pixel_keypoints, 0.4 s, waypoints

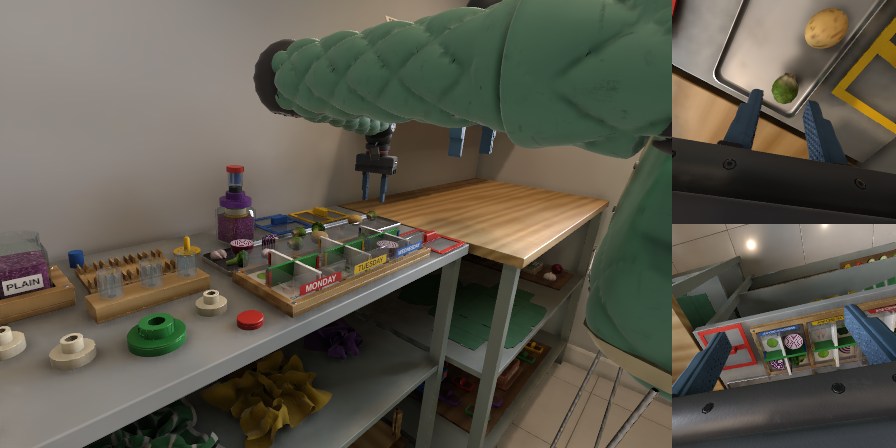R 237 -132 679, -6 96 29, -69 17 -71, 110. L 110 -79 1138, -6 96 28, -91 -16 38, 40. Base. Camera 1164, 6 -96 -29

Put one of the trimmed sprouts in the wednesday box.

R645276498 L539404508526462508545466509 B500500500
